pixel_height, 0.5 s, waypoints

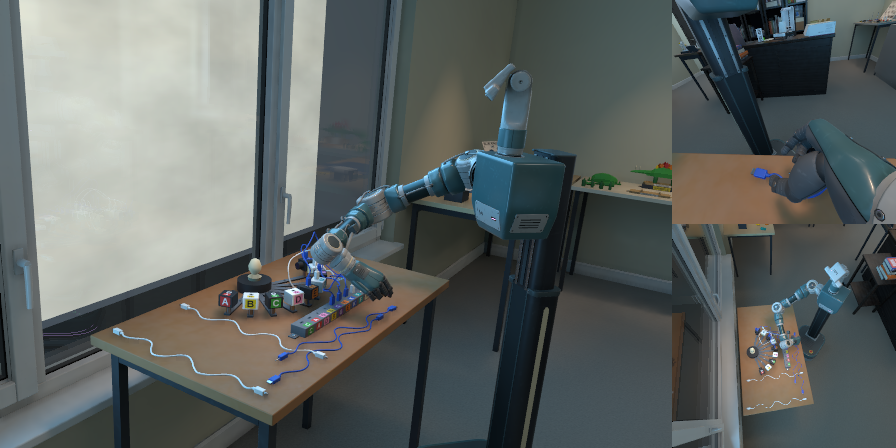R 181 639 1618, 46 73 50, 73 0 -68, 20, tips 15 22 124, 15 71 125, 6 43 74, -10 40 66, -22 39 59. Base. Camera 714, 2 26 96, 100 -7 0

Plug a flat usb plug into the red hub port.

R381295060499500500499t500499500i500500500m500500500r500500500l500500499 B500500500
